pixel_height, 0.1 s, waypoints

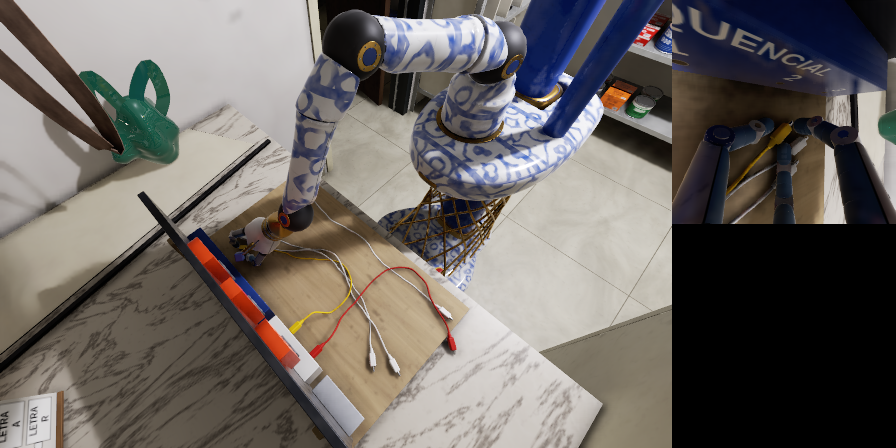R -283 736 384, -67 74 9, -26 -35 90, 28, tips 0 -22 146, 18 11 146, -19 11 146. Base. Camera 772, -5 85 52, 100 6 0

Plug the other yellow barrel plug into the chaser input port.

R244247031500500500499t500500499i500500500m500500500 B500500500
